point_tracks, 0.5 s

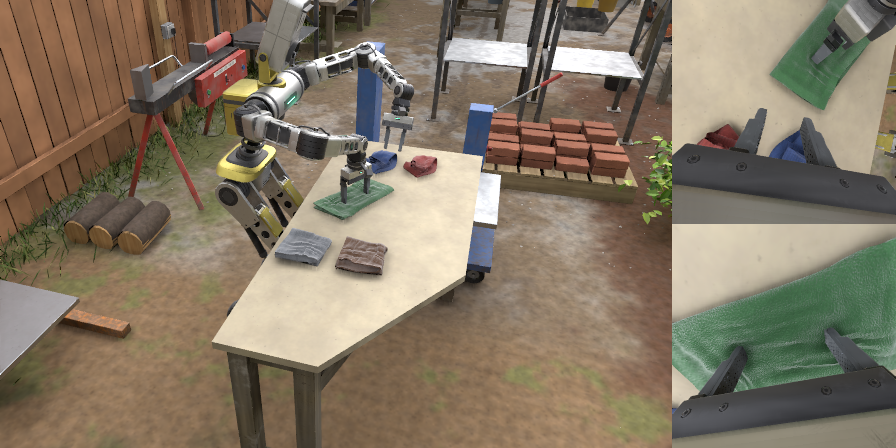R 71 -105 1988, -1 83 56, -75 36 -55, 100. L 217 -292 2054, -17 97 18, -95 -21 21, 44. Base. Camera 1803, 1 -83 -56
0: (355.3, 165.4, 1.921)
1: (365.9, 189.1, 2.021)
2: (342.1, 199.9, 1.955)
10: (398.2, 114.4, 2.031)
11: (383.8, 144.6, 2.060)
12: (400.3, 147.7, 2.047)
base: (0.000, 0.000, 0.000)

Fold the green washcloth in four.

0: (358.6, 166.0, 1.922)
1: (371.8, 191.6, 2.010)
2: (342.8, 198.4, 1.967)
10: (398.3, 114.5, 2.031)
11: (383.8, 144.6, 2.060)
12: (400.4, 147.7, 2.047)
